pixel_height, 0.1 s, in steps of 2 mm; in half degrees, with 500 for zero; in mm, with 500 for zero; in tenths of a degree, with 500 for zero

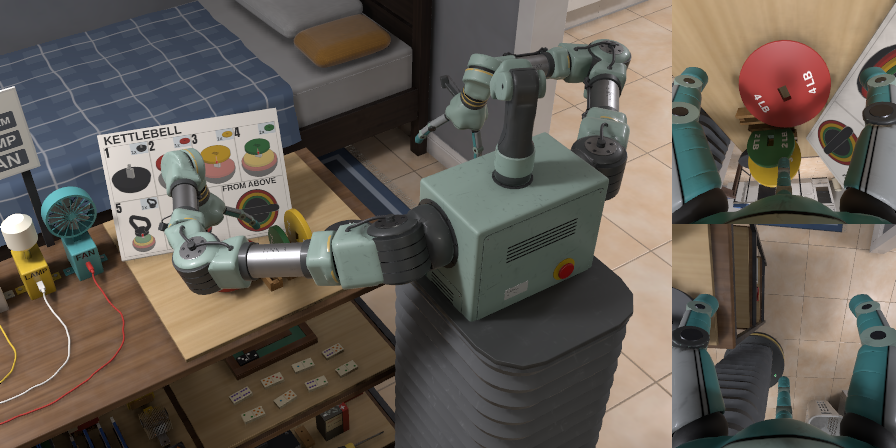R 230 1152 1638, -19 93 32, 98 16 11, 142, tips 0 -84 146, 72 42 146, -73 42 146. L -313 1273 1435, 18 98 10, -80 9 59, 142, tips 0 91 142, 79 -46 141, -79 -46 142. Base. Camera 2202, -3 65 76, 100 4 0

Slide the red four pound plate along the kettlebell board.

R454139525500500500499t500499500m500500500 L221247458t500500500i499500500m501500500 B500500500
